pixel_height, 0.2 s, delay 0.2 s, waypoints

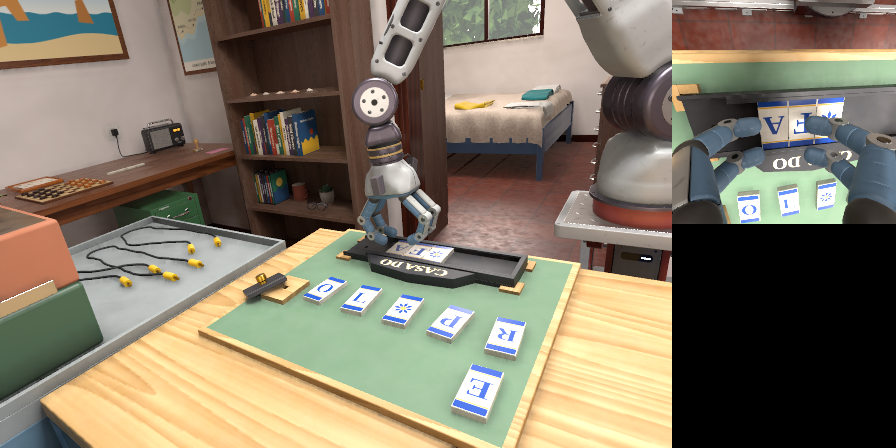R 83 321 710, 10 99 -8, 81 -13 -58, 42, tips 18 -29 131, 18 28 131, -18 29 130, -18 -29 131. Base. Camera 369, -4 36 93, 99 12 0

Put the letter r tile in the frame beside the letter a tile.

R409244054499500498499t500500499i500500500m500499500r500500499 B500500500
